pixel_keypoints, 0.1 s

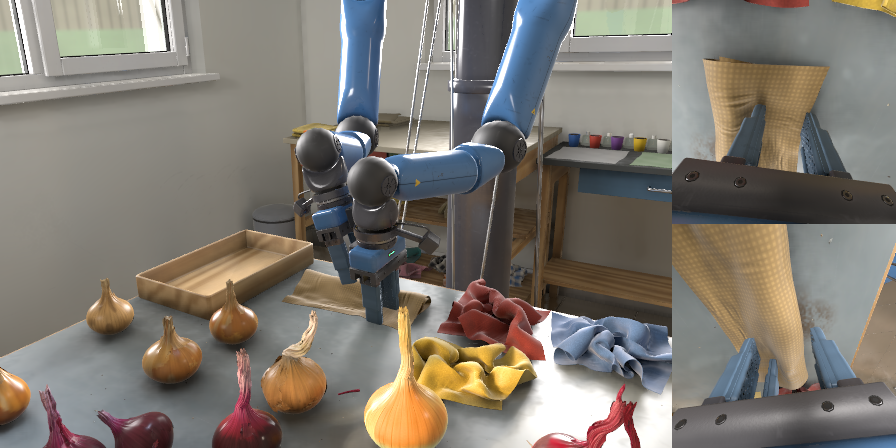R 37 82 1040, 30 94 15, 51 -29 81, 55. L 77 140 969, 10 91 39, -59 37 -72, 39. Base. Camera 452, -3 -95 -31

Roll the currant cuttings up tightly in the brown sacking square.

R500480502 L541531502535641501556614504 B500500500
